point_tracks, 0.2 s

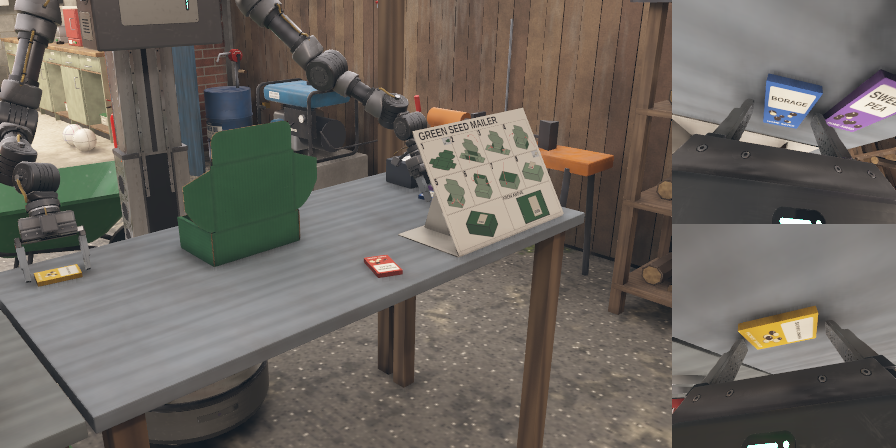R -597 99 1390, 28 95 -12, 86 -19 47, 110. L 289 -87 1845, 37 93 -2, 69 -26 68, 81. Base. Camera 574, -2 -94 -34
0: (44.6, 216.0, 1.405)
1: (24.3, 276.0, 1.360)
2: (88.5, 262.4, 1.420)
10: (420.8, 153.7, 1.848)
11: (446.5, 188.7, 1.879)
12: (426.0, 196.7, 1.811)
base: (0.000, 0.000, 0.000)

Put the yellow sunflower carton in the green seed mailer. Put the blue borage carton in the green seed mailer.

0: (44.6, 216.1, 1.404)
1: (31.0, 274.7, 1.365)
2: (82.4, 263.8, 1.414)
10: (420.9, 154.1, 1.848)
11: (443.5, 190.3, 1.869)
12: (429.3, 195.8, 1.822)
